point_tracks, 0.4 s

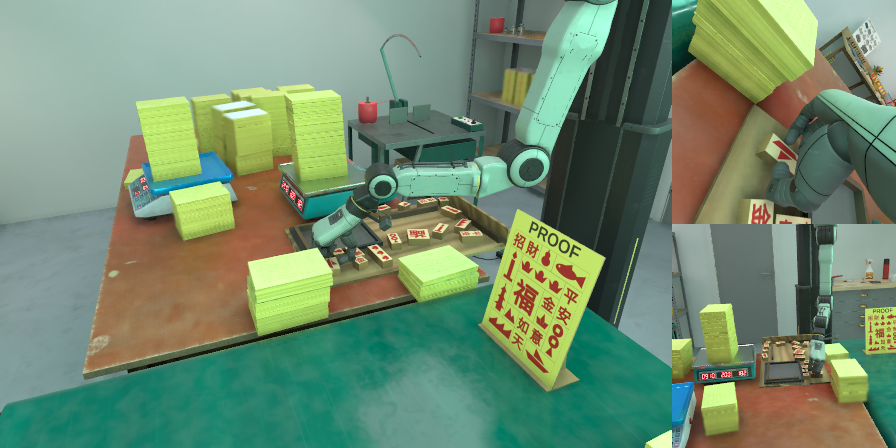R -10 106 1222, 1 79 62, -98 12 -15, 16, tips 22 32 129, 23 81 131, 8 52 89, -13 48 79. Base. Camera 1439, -4 -90 -44
0: (330.5, 227.6, 1.148)
1: (337.9, 262.7, 1.225)
2: (324.3, 264.6, 1.219)
3: (0.022, 0.032, 0.129)
4: (0.023, 0.081, 0.131)
5: (0.008, 0.052, 0.089)
6: (-0.013, 0.048, 0.079)
base: (0.000, 0.000, 0.000)

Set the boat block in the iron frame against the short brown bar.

0: (330.7, 229.8, 1.151)
1: (338.1, 264.7, 1.227)
2: (324.3, 266.6, 1.222)
3: (0.022, 0.031, 0.129)
